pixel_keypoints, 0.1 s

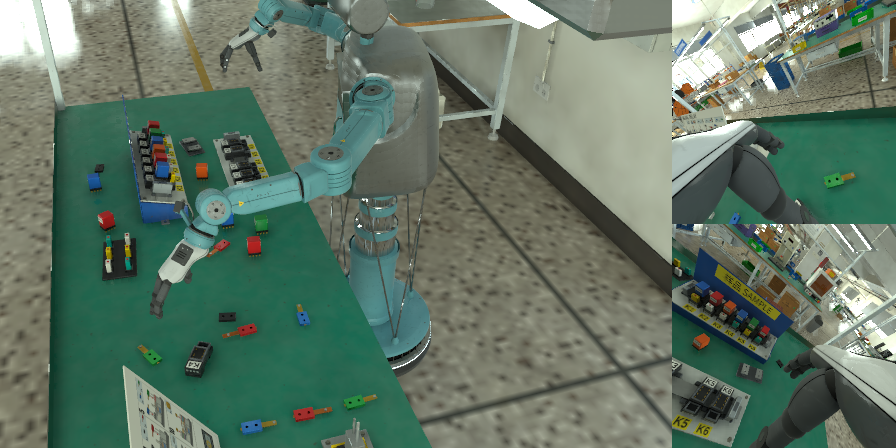R -311 -517 2245, -2 81 59, -100 2 -6, 96, tips 15 -11 123, 21 104 124, 4 105 125. L -357 154 1475, -21 73 65, 44 -53 73, 96, tips 15 11 123, 21 -105 125, 4 -105 125. Base. Camera 1993, 3 -81 -59

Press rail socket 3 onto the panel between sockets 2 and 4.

R404213502423265502388265502t499499500m500501500 L357581519363611517339663514t500500500i500500500m500499500 B500500500
